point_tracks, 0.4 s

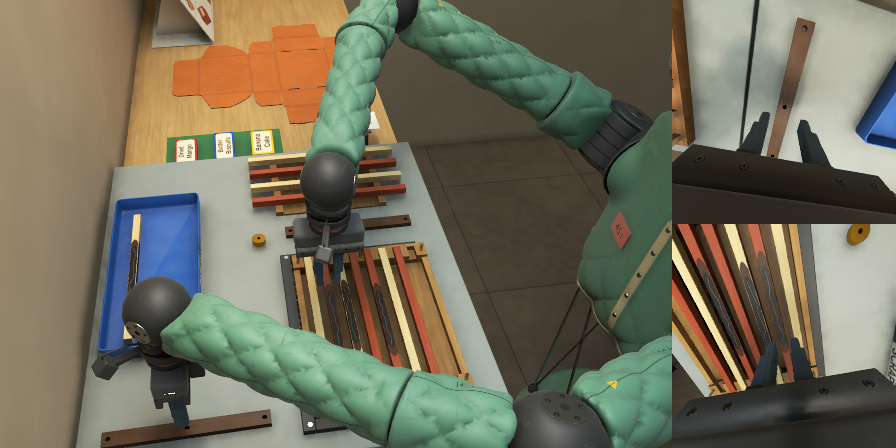R -14 90 1197, -1 74 67, -99 10 -12, 19. L -230 267 1034, 0 75 67, -16 -66 73, 40. Camera 966, 0 -75 -67
0: (327.4, 223.1, 1.117)
1: (338.2, 274.0, 1.200)
2: (315.9, 276.3, 1.195)
10: (167.5, 352.4, 0.954)
11: (180.1, 386.0, 1.056)
12: (180.2, 420.1, 1.012)

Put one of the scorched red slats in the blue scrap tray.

0: (383.9, 240.1, 1.111)
1: (391.5, 290.0, 1.193)
2: (369.2, 292.6, 1.189)
10: (167.7, 352.8, 0.955)
11: (180.3, 386.3, 1.057)
12: (180.3, 420.4, 1.013)
